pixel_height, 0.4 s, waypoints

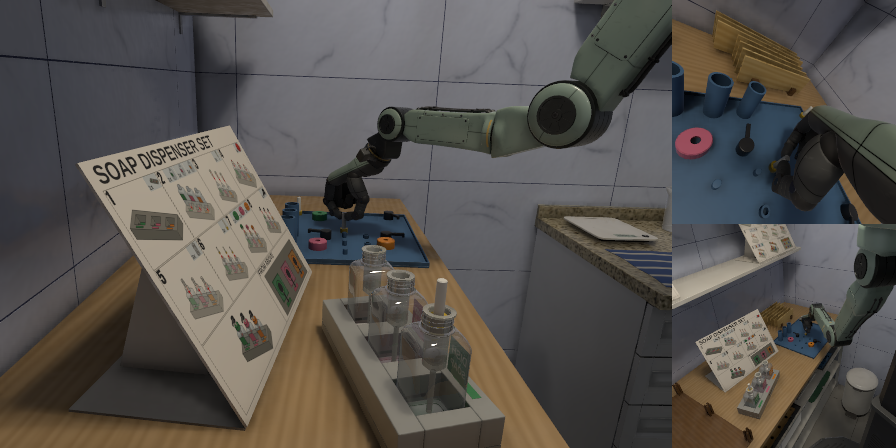R 30 307 1078, 0 100 0, -73 0 69, 0, tips 22 41 128, 25 66 131, 8 53 88, -13 49 78. Base. Camera 341, 1 28 96, 100 -4 0

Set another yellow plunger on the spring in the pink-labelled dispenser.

R345206075t500504499i500496498m500499494r500500496 B500500500
